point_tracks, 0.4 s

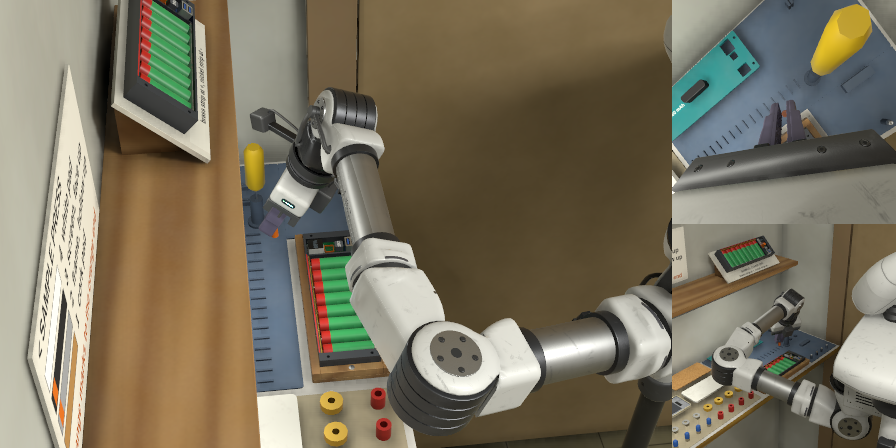R -86 -3 1411, -43 55 72, 33 -65 69, 9. Camera 1021, 0 -73 -68
0: (307.5, 168.3, 1.325)
1: (266.7, 227.6, 1.401)
2: (274.7, 213.6, 1.421)

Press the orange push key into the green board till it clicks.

0: (361.3, 162.2, 1.338)
1: (316.4, 231.2, 1.396)
2: (315.9, 217.0, 1.417)
